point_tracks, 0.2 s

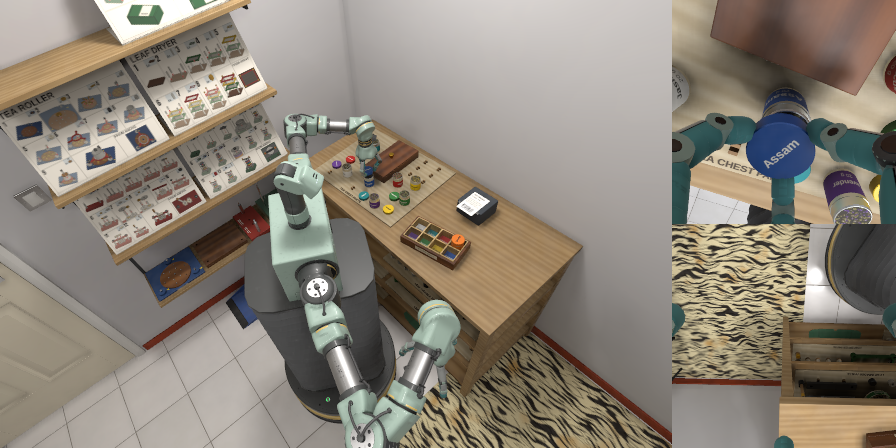R 257 365 1021, 14 64 76, -16 -74 65, 142, tips 0 -82 147, 71 41 147, -71 41 147. L 147 -249 1763, 14 64 76, 99 -13 -7, 41, tips 0 26 146, 26 -16 146, -25 -16 146. Base. Camera 1306, -14 -63 -76
0: (434.4, 342.3, 0.930)
1: (442.2, 391.8, 0.968)
2: (422.5, 332.2, 1.074)
3: (0.000, -0.082, 0.147)
4: (0.071, 0.041, 0.147)
5: (-0.071, 0.041, 0.147)
10: (365.0, 148.0, 1.672)
11: (373.8, 167.7, 1.761)
12: (360.5, 169.5, 1.765)
13: (0.000, 0.026, 0.146)
14: (0.026, -0.016, 0.146)
15: (-0.025, -0.016, 0.146)
base: (0.000, 0.000, 0.000)

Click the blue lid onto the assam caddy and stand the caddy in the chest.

0: (433.8, 344.6, 0.928)
1: (441.5, 394.0, 0.967)
2: (422.0, 333.9, 1.072)
10: (364.6, 148.1, 1.667)
11: (371.9, 167.9, 1.756)
12: (361.7, 169.3, 1.760)
13: (0.000, 0.002, 0.134)
14: (-0.008, 0.003, 0.126)
15: (0.008, 0.003, 0.125)
